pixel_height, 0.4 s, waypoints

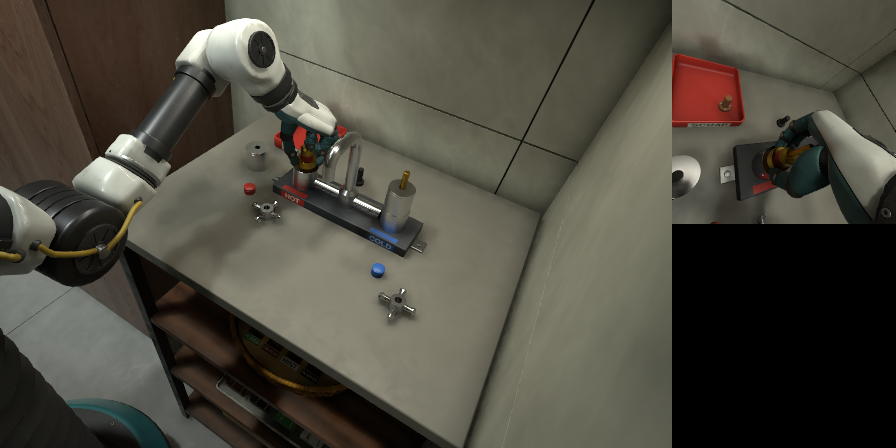R -5 422 589, -1 100 -1, 93 1 36, 25, tips 16 27 124, 24 67 125, 6 67 125, -10 42 56, -22 42 51. Base. Camera 500, 8 70 71, 99 -11 0

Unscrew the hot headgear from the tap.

R306156078501403500485t502526491i498489497m500487495r500502499l501500501 B500500500
